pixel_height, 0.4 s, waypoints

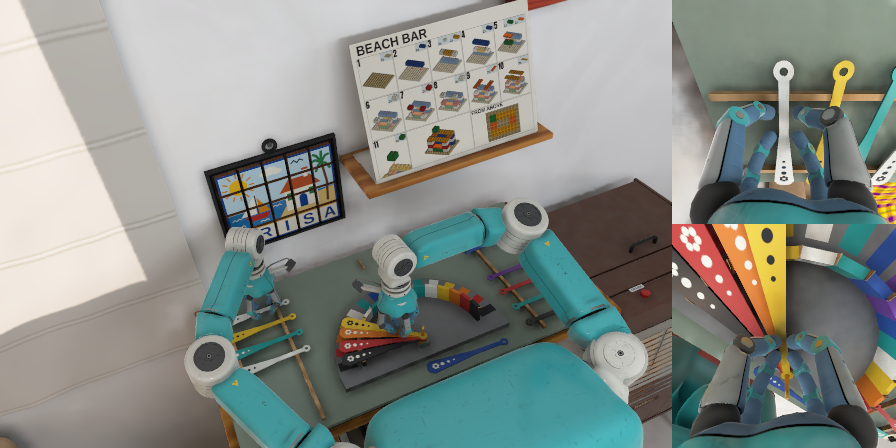R 32 996 809, 1 100 -1, 93 -1 38, 14, tips 0 -14 123, 13 0 123, 0 14 123, -14 0 123. L -289 1029 924, 0 100 0, 92 0 -40, 30, tips 0 22 124, 22 0 123, 0 -22 123, -23 0 123. Base. Camera 1061, -7 64 76, 99 11 0

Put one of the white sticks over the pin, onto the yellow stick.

R398326064500500500521t500490500i509500500m500509500r490500499 L262307032500500500484t500491500i491500500m500508500r509500500 B500500500
